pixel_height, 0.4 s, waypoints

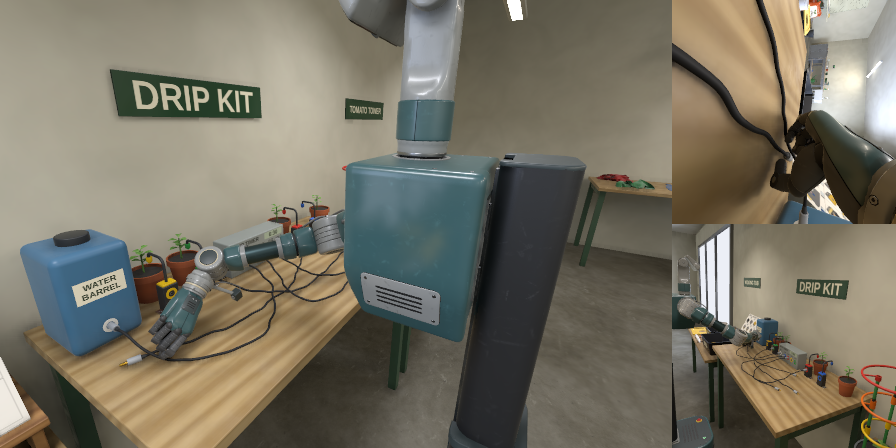R -394 505 597, -66 70 -26, 36 0 -93, 16, tips 17 26 106, 18 69 108, 6 44 74, -10 41 66, -22 39 60. Base. Camera 513, 0 31 95, 100 -2 0

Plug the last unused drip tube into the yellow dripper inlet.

R159352000500500500501t500500500i499500500m500500500r500500500l501500499 B500500500
